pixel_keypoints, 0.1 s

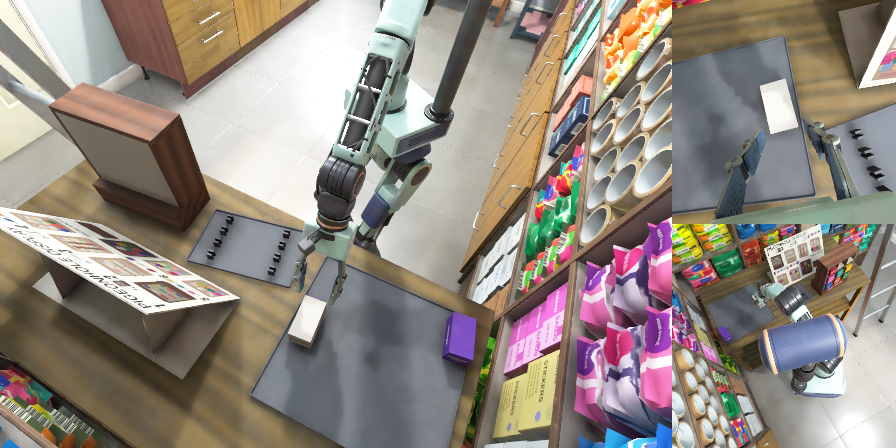R -42 146 770, -19 82 54, -93 -32 15, 67. Base. Camera 1656, 7 -57 -82

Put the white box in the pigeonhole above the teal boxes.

R488548521496619520461598519 B500500500
